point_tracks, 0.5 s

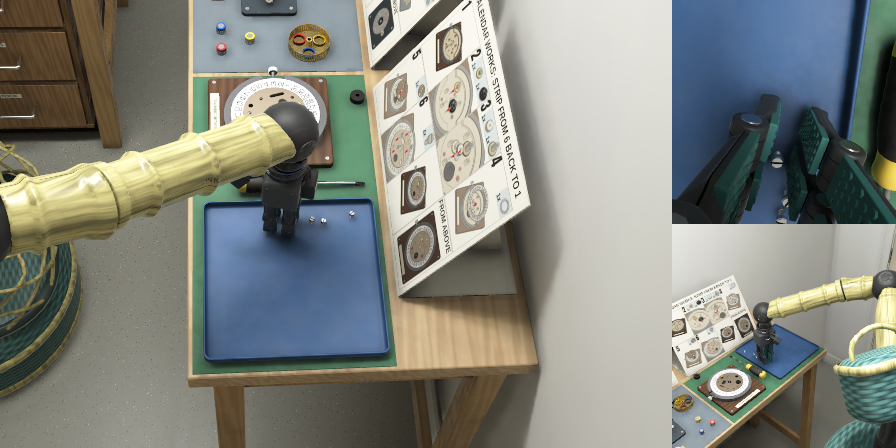R -88 -9 1611, -9 52 85, 18 -83 53, 17. Camera 1396, 7 -53 -85
0: (283.8, 175.3, 1.509)
1: (278.0, 226.8, 1.601)
2: (282.8, 207.7, 1.621)

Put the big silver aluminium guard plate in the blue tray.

0: (283.9, 166.3, 1.491)
1: (277.3, 220.6, 1.581)
2: (283.5, 197.9, 1.604)
